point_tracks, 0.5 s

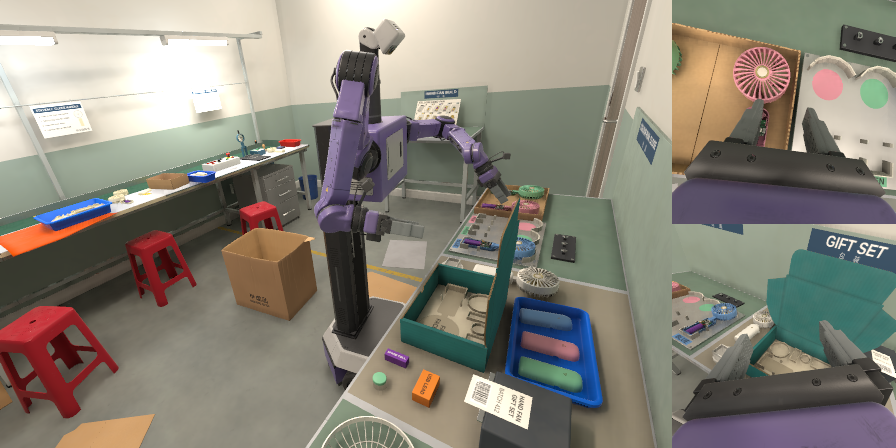R 193 12 782, 98 17 -11, -13 9 -99, 94. L 659 -106 1257, 58 81 -1, -56 40 -73, 56. Base. Camera 574, -11 -90 -41
0: (365.7, 219.6, 0.796)
1: (412.0, 225.8, 0.838)
2: (417.4, 230.8, 0.726)
10: (485.7, 170.8, 1.257)
11: (501.9, 199.1, 1.229)
12: (505.4, 192.5, 1.284)
base: (0.000, 0.000, 0.000)

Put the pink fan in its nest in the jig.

10: (487.0, 168.1, 1.290)
11: (503.0, 195.5, 1.261)
12: (506.4, 189.2, 1.317)
